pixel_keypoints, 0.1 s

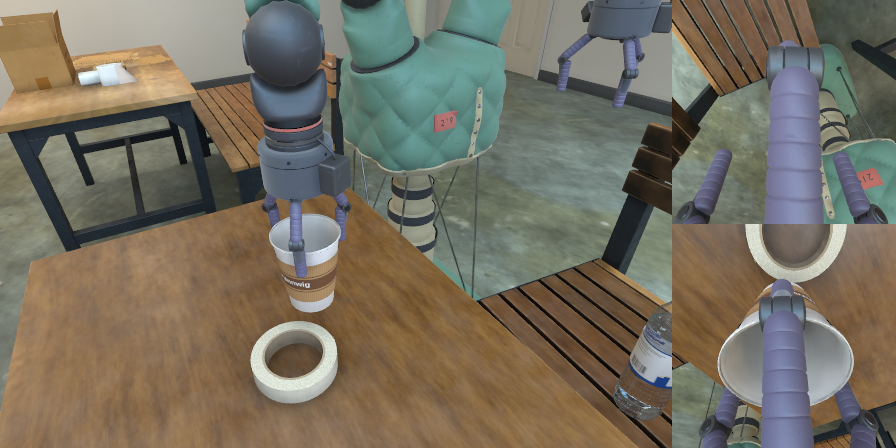R -38 29 548, 5 83 56, -90 28 -34, 84. L 423 -206 684, 5 83 55, -90 28 -34, 102. Camera 468, -5 -83 -55

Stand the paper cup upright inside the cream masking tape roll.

R443439411492553422415592419 L784184500
